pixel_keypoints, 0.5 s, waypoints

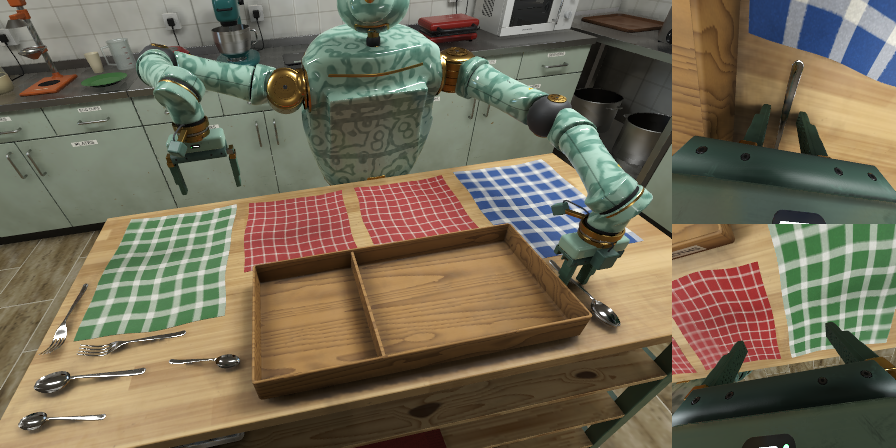R -285 -90 805, 6 77 63, -98 17 -12, 110. L 501 118 748, 5 77 63, 98 -16 12, 37. Base. Camera 606, -6 -77 -63

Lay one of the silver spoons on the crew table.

R359366500 L757518500738580497730582503
